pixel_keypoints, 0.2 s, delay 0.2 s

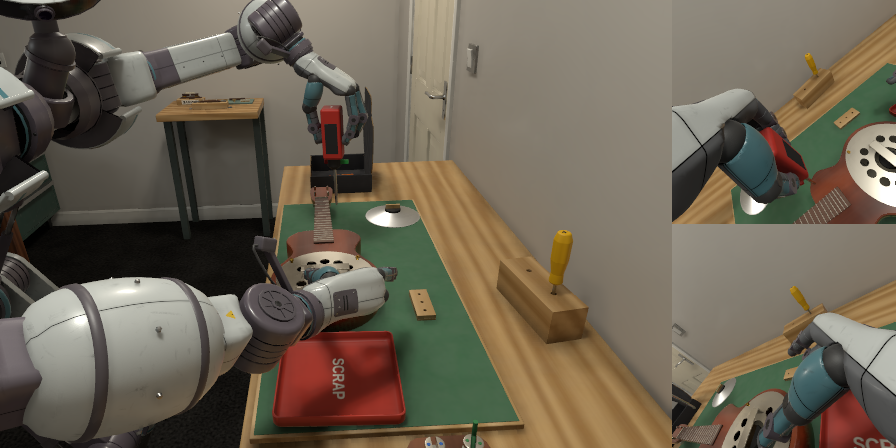R 26 84 811, 0 -8 100, 100 -2 0, 80, tips 22 -10 153, 22 126 154, 9 54 93. L -3 -186 1027, 3 91 42, -99 -3 14, 36, tips 21 -26 153, 29 -82 154, 6 -83 154. Base. Camera 585, -2 -90 -43

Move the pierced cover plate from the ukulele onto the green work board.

R506590517484567519539570509t500500500i500500500m500500500 L491274528484359525502360528t502474494i500517495m500510496 B500500500
